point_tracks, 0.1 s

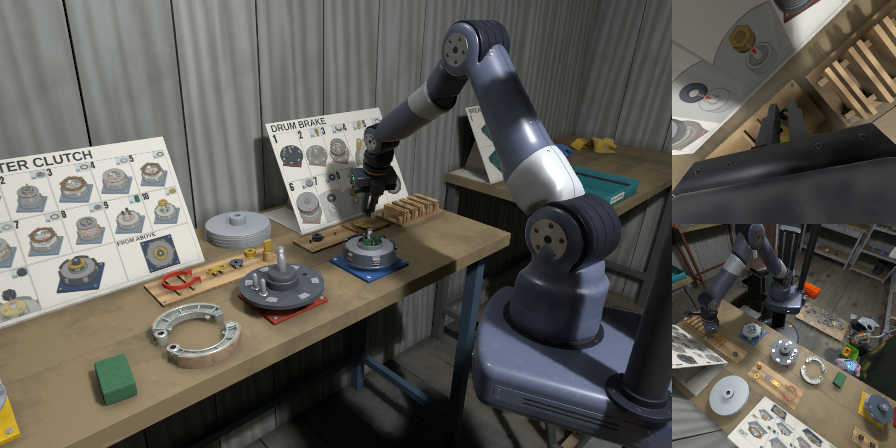R 87 -45 1316, -10 73 68, 96 -9 25, 13. Base. Camera 517, 1 -92 -39
0: (374.1, 170.8, 1.235)
1: (361.4, 206.9, 1.312)
2: (372.9, 205.8, 1.320)
base: (0.000, 0.000, 0.000)

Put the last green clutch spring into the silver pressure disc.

0: (374.8, 165.4, 1.193)
1: (363.3, 202.9, 1.271)
2: (370.4, 202.2, 1.276)
